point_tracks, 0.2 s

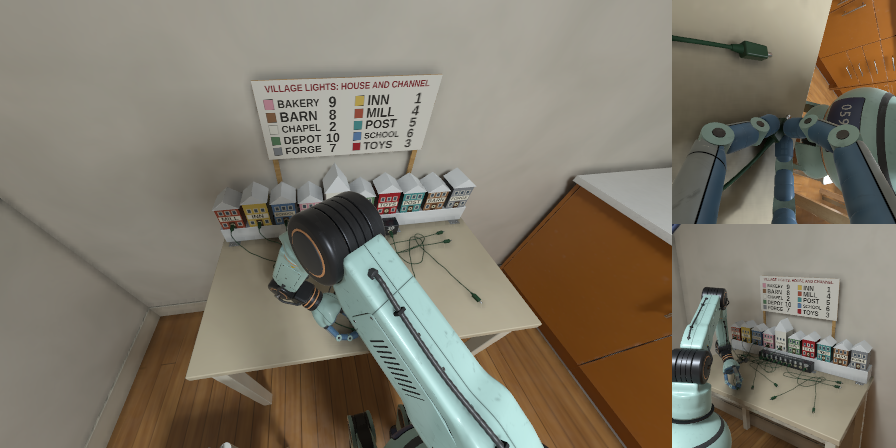R 60 305 652, 77 60 22, 4 29 -96, 8, tips 0 -14 146, 7 4 144, -12 7 146. Base. Camera 1503, 0 -70 -71
0: (323.7, 306.2, 0.625)
1: (355.1, 324.2, 0.665)
2: (356.4, 331.4, 0.638)
3: (0.000, -0.014, 0.146)
4: (0.007, 0.004, 0.144)
5: (-0.012, 0.007, 0.146)
base: (0.000, 0.000, 0.000)

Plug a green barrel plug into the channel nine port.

0: (322.4, 302.9, 0.613)
1: (354.7, 322.4, 0.649)
2: (355.6, 327.5, 0.630)
3: (0.000, -0.010, 0.144)
5: (-0.009, 0.003, 0.144)
